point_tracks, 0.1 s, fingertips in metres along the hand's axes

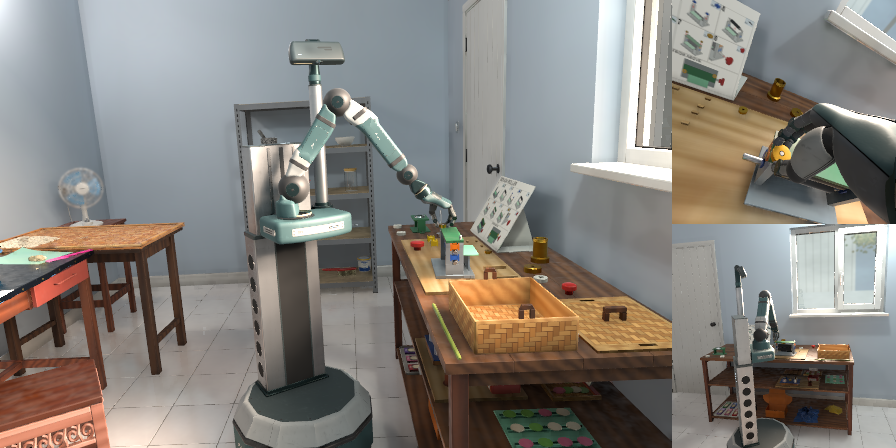R 399 -1 1829, 15 89 43, 94 1 -34, 19, tips 9 30 123, 24 62 125, 7 68 124. Base. Camera 543, -5 -98 -20
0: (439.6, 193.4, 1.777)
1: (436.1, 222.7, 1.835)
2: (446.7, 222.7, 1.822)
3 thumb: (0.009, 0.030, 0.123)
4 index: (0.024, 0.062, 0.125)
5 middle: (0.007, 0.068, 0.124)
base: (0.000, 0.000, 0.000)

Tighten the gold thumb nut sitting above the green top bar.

0: (439.5, 194.1, 1.772)
1: (438.2, 223.1, 1.830)
2: (444.7, 223.3, 1.821)
3 thumb: (0.024, 0.065, 0.108)
4 index: (0.021, 0.049, 0.120)
5 middle: (0.005, 0.048, 0.116)
